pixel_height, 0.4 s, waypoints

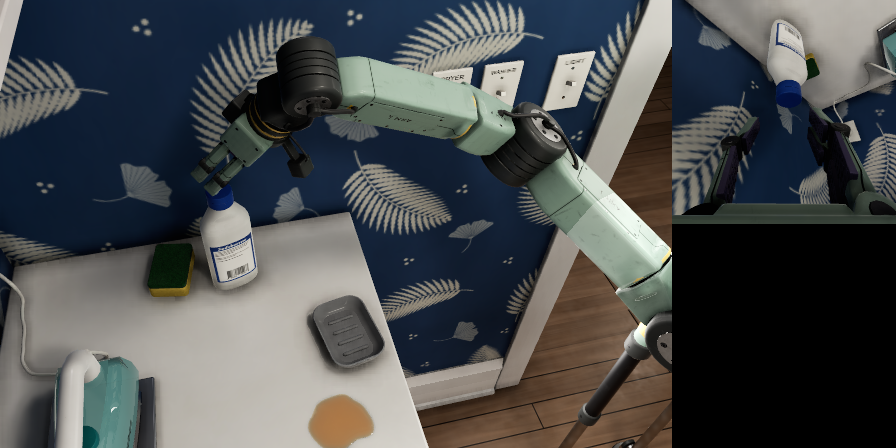R -161 581 654, -53 79 31, -50 0 -86, 62. Camera 848, 0 73 68, 100 0 0

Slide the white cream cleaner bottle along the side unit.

R222191211500499500501
